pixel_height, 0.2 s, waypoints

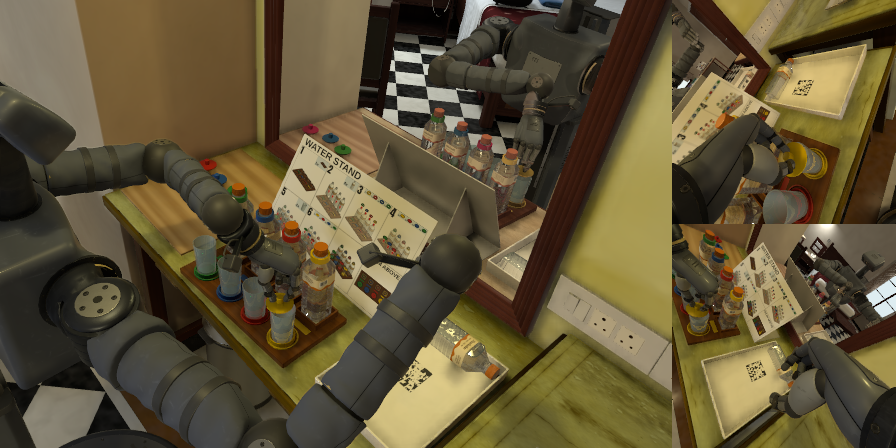R 178 654 625, 0 100 0, 18 0 98, 24, tips 15 20 124, 15 74 126, 6 44 74, -10 40 66, -22 39 60. L -50 824 806, -1 100 1, -99 -1 -11, 2, tips 15 -35 124, 16 -60 125, 7 -44 65, -10 -41 58, -22 -42 52. Base. Camera 966, 5 62 79, 100 -7 0

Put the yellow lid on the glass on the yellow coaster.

R417309312t500500500i500500499m500500500r500500500l500500500 L280296141499500499498t501493498i501507498m500500500r500500500l500500500 B500500500
